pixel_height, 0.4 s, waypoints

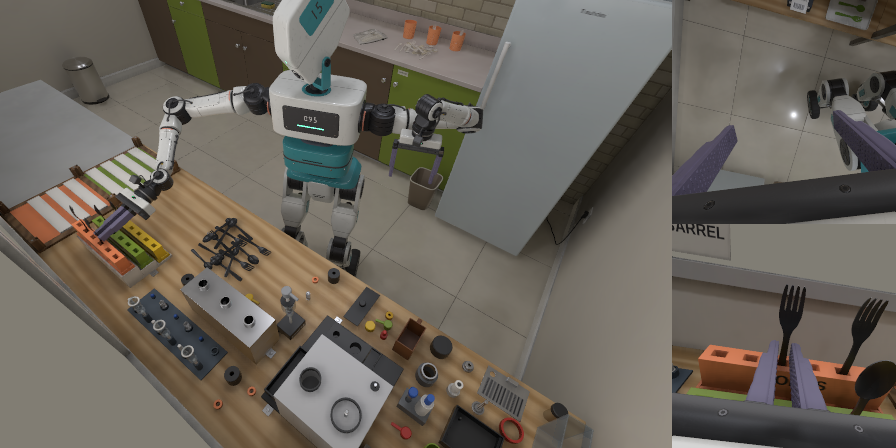R -728 860 694, -56 24 -79, -82 0 58, 15. L 291 752 905, 0 100 0, -97 0 24, 128. Base. Camera 1016, 3 75 66, 100 -4 0

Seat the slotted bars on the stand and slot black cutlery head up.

R109227162502499498500 B500500500
